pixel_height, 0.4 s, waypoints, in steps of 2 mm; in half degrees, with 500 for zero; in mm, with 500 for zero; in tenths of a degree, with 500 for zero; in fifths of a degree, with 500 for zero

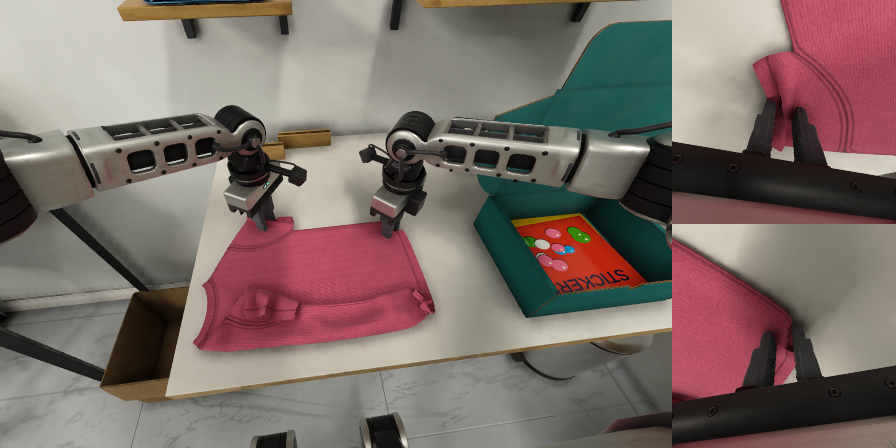R 111 452 369, 0 100 0, 61 0 79, 19. L -146 452 389, 0 100 0, -39 0 -92, 19. Base. Head -8 50. Camera 1246, 0 77 64, 100 0 0

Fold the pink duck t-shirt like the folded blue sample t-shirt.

R388230396500500500489 L262224395499500501488 B500500500
